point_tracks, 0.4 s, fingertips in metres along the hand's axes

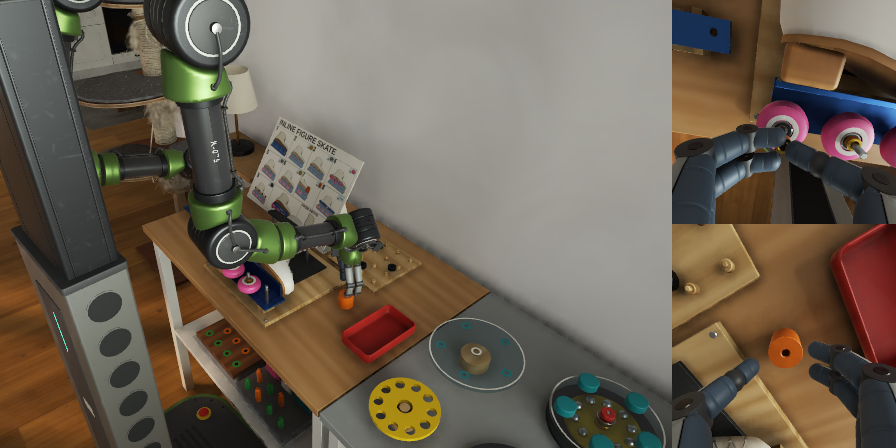R 29 155 1356, -3 83 56, 30 54 -78, 46, tips 0 -32 145, 12 31 147, -12 31 147. L -325 56 1432, -4 83 56, 72 41 -57, 1, tips 0 10 129, 12 -7 130, -12 -10 130. Base. Camera 960, 3 -83 -56
0: (348.1, 245.5, 1.288)
1: (342.3, 274.6, 1.382)
2: (350.3, 290.7, 1.330)
3 thumb: (0.000, -0.032, 0.145)
4 index: (0.012, 0.031, 0.147)
5 middle: (-0.012, 0.031, 0.147)
10: (212.5, 206.4, 1.365)
11: (218.8, 245.1, 1.426)
12: (214.4, 241.8, 1.438)
13 thumb: (0.000, 0.010, 0.129)
14 index: (0.012, -0.007, 0.130)
15 middle: (-0.012, -0.010, 0.130)
base: (0.000, 0.000, 0.000)

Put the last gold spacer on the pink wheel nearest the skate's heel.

0: (348.1, 245.6, 1.288)
1: (342.2, 274.6, 1.382)
2: (350.3, 290.8, 1.330)
3 thumb: (0.000, -0.032, 0.146)
10: (213.4, 214.6, 1.379)
11: (219.6, 252.5, 1.440)
12: (215.4, 249.3, 1.452)
13 thumb: (0.000, 0.006, 0.128)
14 index: (0.012, -0.006, 0.129)
15 middle: (-0.012, -0.007, 0.129)
